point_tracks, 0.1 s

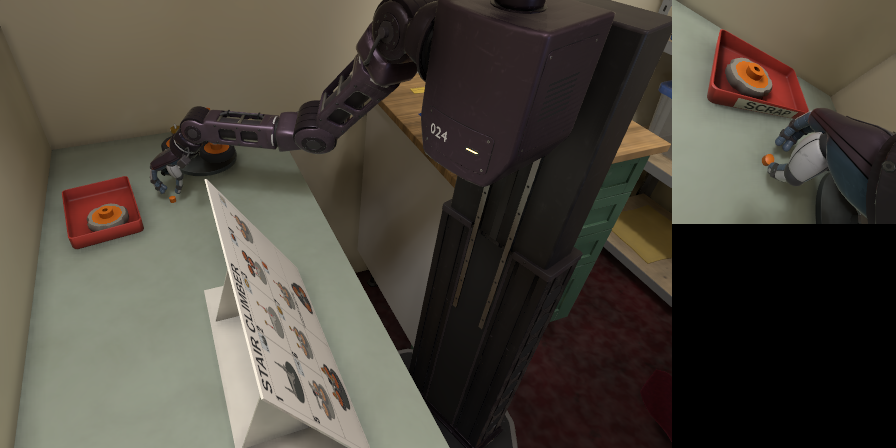R -395 -84 1173, -2 76 65, -98 -14 14, 23, tips 13 21 104, 20 57 105, 6 58 105, -8 34 55, -18 33 50. Base. Camera 746, 2 -76 -65
0: (158.3, 144.2, 1.095)
1: (177.6, 188.9, 1.170)
2: (160.7, 186.5, 1.176)
3: (0.013, 0.021, 0.104)
4: (0.020, 0.057, 0.105)
5: (0.006, 0.058, 0.105)
6: (-0.008, 0.034, 0.055)
7: (-0.018, 0.033, 0.050)
base: (0.000, 0.000, 0.000)

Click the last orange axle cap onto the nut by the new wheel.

0: (159.8, 149.5, 1.104)
1: (178.9, 193.6, 1.179)
2: (162.0, 191.1, 1.185)
